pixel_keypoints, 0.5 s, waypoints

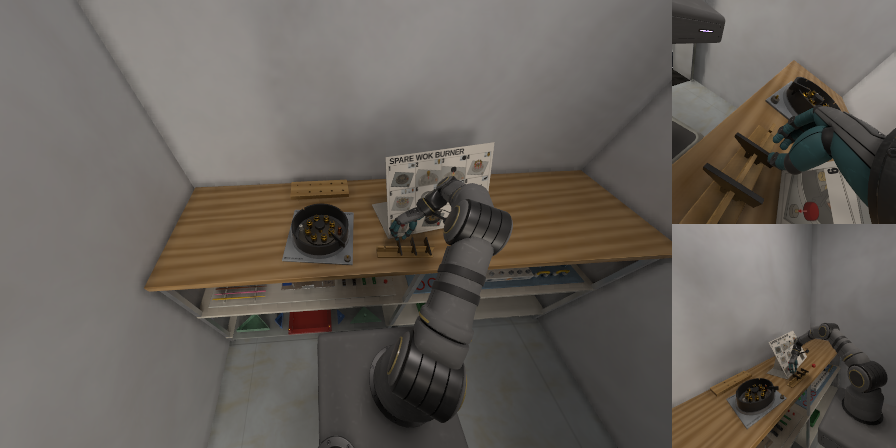R 223 43 778, -9 79 61, -100 -7 -6, 13, tips 13 27 104, 20 52 105, 6 53 105. Base. Camera 693, 0 -65 -76

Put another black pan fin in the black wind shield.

R571483530565525527556524527t500500500i500500500m500500500 B500500500
